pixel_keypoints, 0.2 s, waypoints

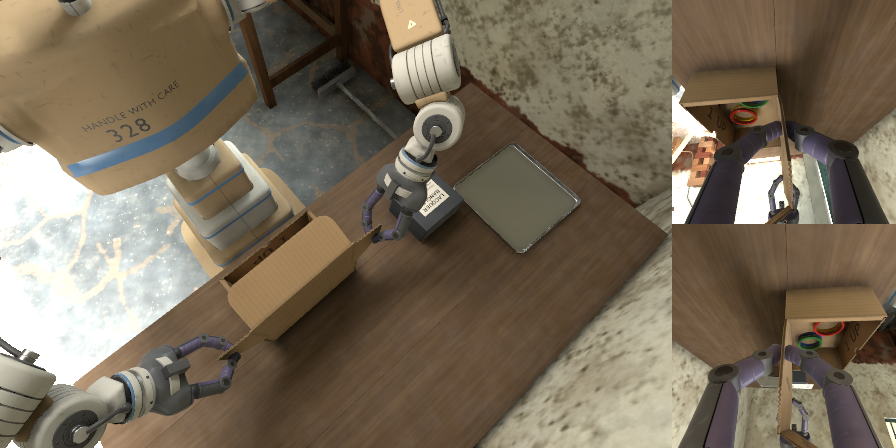R -176 216 564, 49 2 87, -56 -76 34, 0, tips 0 -8 146, 0 6 146. L 71 19 632, -33 70 64, 67 65 -37, 0, tips 0 7 145, 0 -7 146. Base. Camera 1585, -3 -36 -93

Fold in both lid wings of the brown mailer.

R325723505394693506389675503t500516492i500476486 L561433504536514505528504501t500483491i500524487 B500500500
